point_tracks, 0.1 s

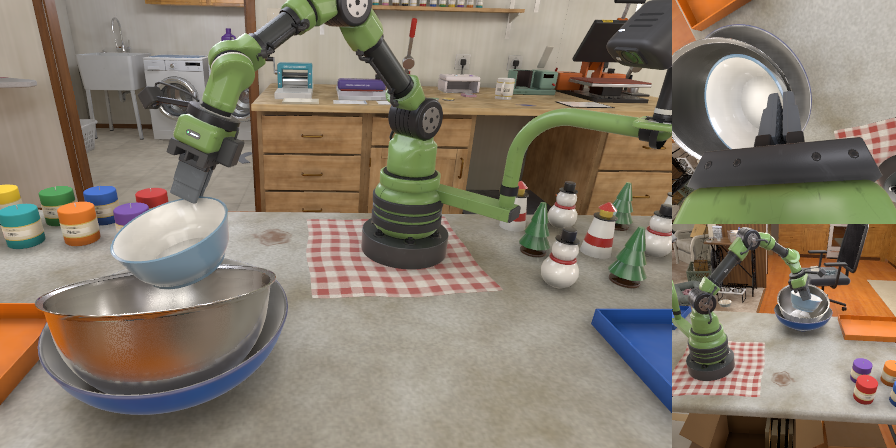R -208 -48 624, -41 87 27, 12 -24 96, 4. Camera 426, 2 -91 -40
0: (215.6, 108.2, 0.592)
1: (183.4, 190.1, 0.613)
2: (190.8, 187.2, 0.636)

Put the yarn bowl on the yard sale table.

0: (222.8, 95.8, 0.618)
1: (192.0, 173.6, 0.645)
2: (199.1, 172.0, 0.664)
